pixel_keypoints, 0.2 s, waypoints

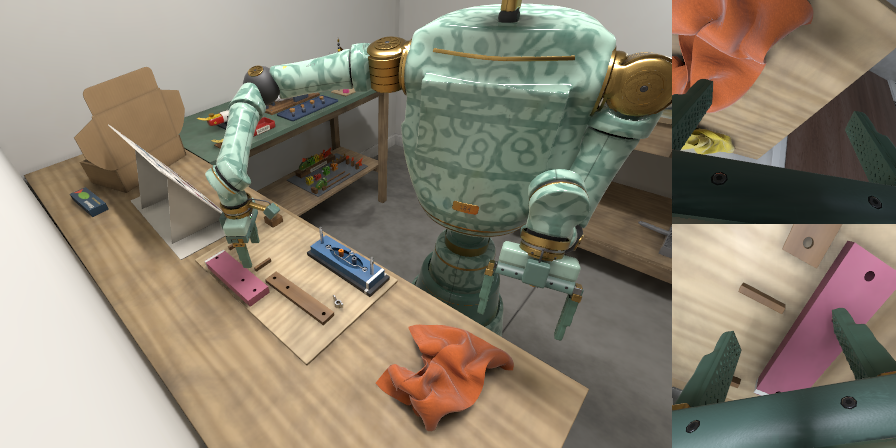R -208 65 897, 8 77 63, -4 63 -77, 76. L 312 160 623, -14 95 29, 87 25 -42, 110. Base. Camera 677, -7 -78 -62

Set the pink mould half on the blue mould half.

R388481498412522494388559502 L702541500 B500500500
